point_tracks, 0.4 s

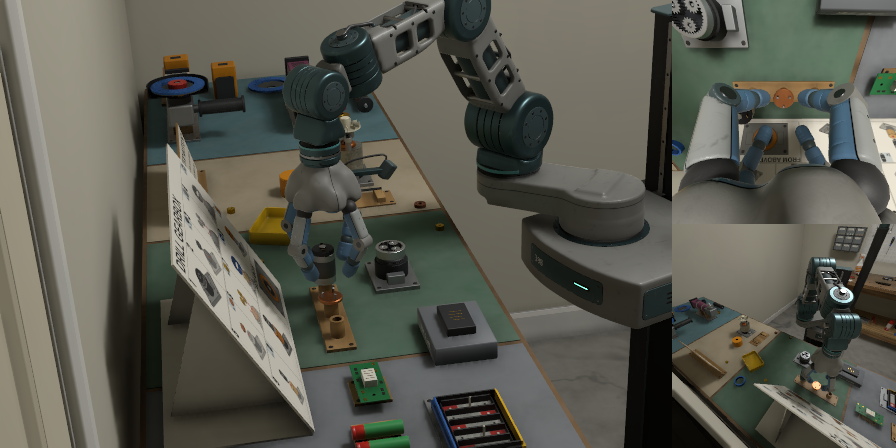R -13 54 1667, 6 91 41, -59 36 -72, 56, tips 0 -38 157, 38 0 158, 0 37 158, -38 0 158. Base. Camera 838, -6 -91 -41
0: (321.4, 184.6, 1.617)
1: (341.6, 249.3, 1.694)
2: (311.0, 269.2, 1.639)
3: (0.000, -0.038, 0.157)
4: (0.038, 0.000, 0.158)
5: (0.000, 0.037, 0.158)
6: (-0.038, 0.000, 0.158)
base: (0.000, 0.000, 0.000)

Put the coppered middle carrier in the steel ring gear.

0: (323.0, 195.2, 1.624)
1: (343.0, 259.1, 1.701)
2: (312.5, 279.3, 1.646)
